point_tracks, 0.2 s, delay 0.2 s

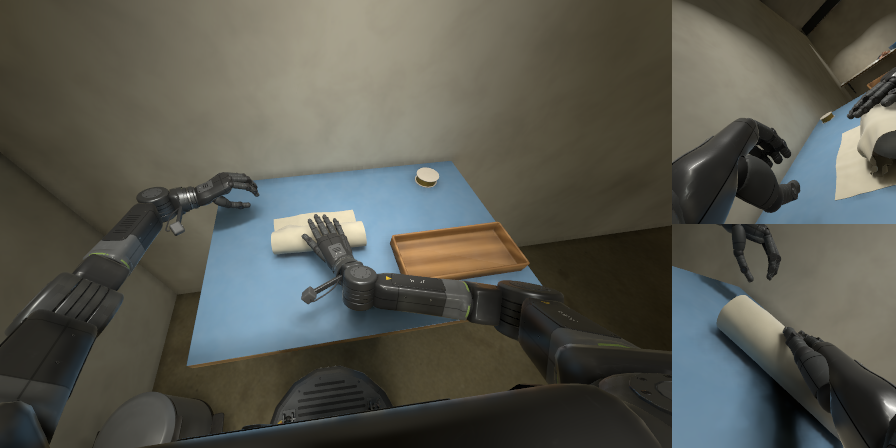R -34 85 704, -17 25 95, -34 -92 18, 30, tips 56 104 74, 26 145 96, 4 153 102, -18 145 98, -40 123 85. L -250 -74 717, 63 19 75, -61 72 33, 31, tips 15 -24 124, 21 -70 125, 4 -70 125, -13 -69 121, -27 -72 109. Base. Head -7 50. Camera 614, 0 -63 -78
0: (329.2, 246.2, 0.589)
1: (325.9, 261.0, 0.699)
2: (320.2, 244.5, 0.708)
3: (0.056, 0.104, 0.074)
4: (0.026, 0.145, 0.096)
5: (0.004, 0.153, 0.102)
6: (-0.018, 0.145, 0.098)
7: (-0.040, 0.123, 0.085)
10: (207.3, 184.6, 0.626)
11: (245.0, 203.9, 0.725)
12: (253.7, 190.9, 0.708)
13: (0.015, -0.024, 0.124)
14: (0.021, -0.070, 0.125)
15: (0.004, -0.070, 0.125)
16: (-0.013, -0.069, 0.121)
17: (-0.027, -0.072, 0.109)
base: (0.000, 0.000, 0.000)
head: (-0.119, 0.881)

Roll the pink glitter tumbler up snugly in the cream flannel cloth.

0: (326.0, 221.2, 0.638)
1: (323.4, 238.8, 0.748)
2: (318.2, 223.9, 0.757)
3: (0.055, 0.104, 0.074)
4: (0.027, 0.146, 0.093)
5: (0.004, 0.153, 0.101)
10: (207.2, 184.6, 0.626)
11: (245.0, 203.9, 0.725)
12: (253.6, 190.8, 0.708)
16: (-0.013, -0.070, 0.122)
17: (-0.028, -0.072, 0.109)
head: (-0.120, 0.880)
